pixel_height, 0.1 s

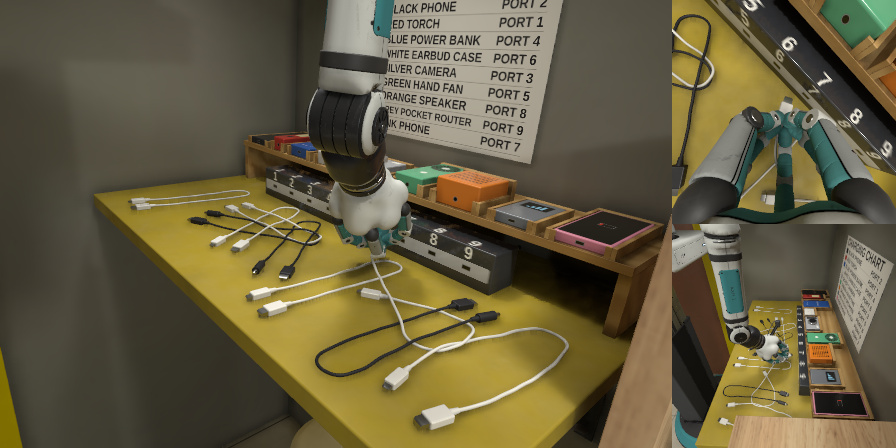R 77 252 653, 25 75 61, 62 36 -70, 8, tips 0 -12 147, 8 -3 145, 7 9 146, -6 11 146, -10 -5 146. Base. Camera 300, 2 34 94, 100 -5 0

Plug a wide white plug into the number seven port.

R379238044501516500492t500505497i496502497m496495496r504493496l505503497
